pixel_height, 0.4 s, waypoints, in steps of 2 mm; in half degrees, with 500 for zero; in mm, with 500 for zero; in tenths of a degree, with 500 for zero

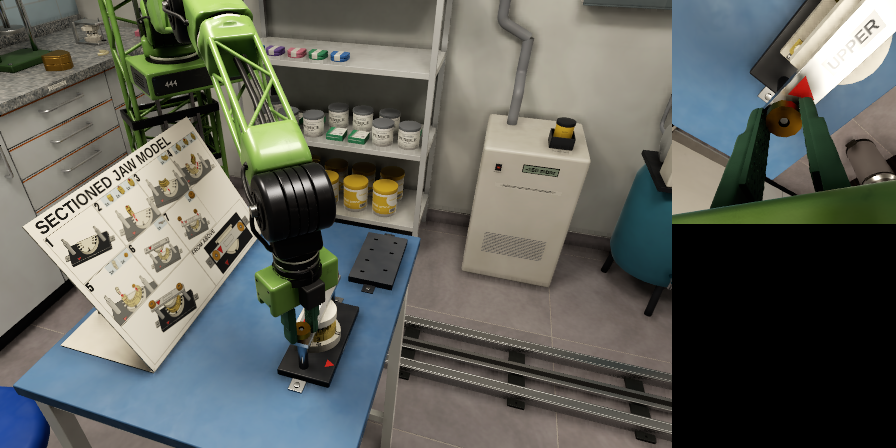R -56 564 512, 0 100 0, 79 0 62, 27. Base. Camera 1513, 0 57 82, 100 1 0

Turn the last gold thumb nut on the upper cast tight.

R301333475500501500515
